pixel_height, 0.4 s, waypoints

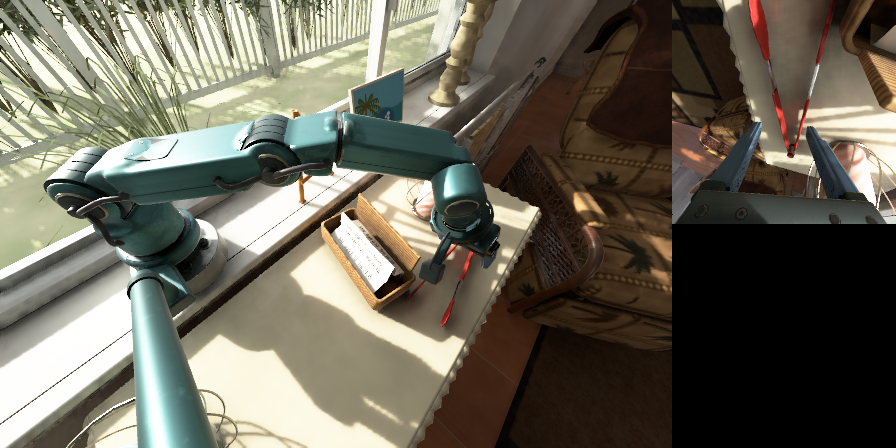R 243 366 209, 49 85 17, -64 22 74, 62. Camera 426, 0 80 60, 100 0 0

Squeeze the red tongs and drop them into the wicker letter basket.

R461254043500501500500
